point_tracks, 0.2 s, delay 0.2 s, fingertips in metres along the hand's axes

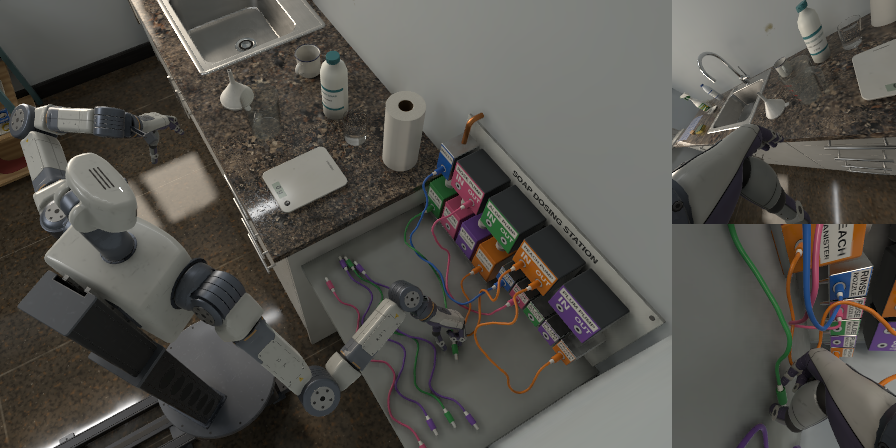R 316 327 1367, 22 91 35, 96 -27 10, 16, tips 15 25 125, 15 69 126, 6 43 74, -10 40 66, -21 39 59. L -481 -224 1425, 4 50 87, -46 78 -42, 96, tips 15 12 123, 21 -106 124, 4 -106 125, -13 -107 122, -28 -104 102. Base. Camera 1375, -4 -50 -87
0: (444.7, 305.3, 1.325)
1: (444.5, 344.7, 1.365)
2: (456.9, 340.8, 1.369)
3 thumb: (0.015, 0.025, 0.125)
4 index: (0.015, 0.069, 0.126)
5 middle: (0.006, 0.043, 0.074)
6 ring: (-0.010, 0.040, 0.066)
7 little: (-0.021, 0.039, 0.059)
10: (151.0, 115.3, 1.321)
11: (153.5, 158.9, 1.400)
12: (178.3, 130.0, 1.449)
13 thumb: (0.015, 0.012, 0.123)
14 index: (0.021, -0.106, 0.124)
15 middle: (0.004, -0.106, 0.125)
16 ring: (-0.013, -0.107, 0.122)
17 little: (-0.028, -0.104, 0.102)
base: (0.000, 0.000, 0.000)

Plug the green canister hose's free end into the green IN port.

0: (441.2, 302.2, 1.347)
1: (444.3, 344.5, 1.368)
2: (456.4, 340.5, 1.372)
6 ring: (-0.010, 0.041, 0.066)
10: (151.0, 115.4, 1.321)
11: (153.5, 158.9, 1.400)
12: (178.3, 130.0, 1.449)
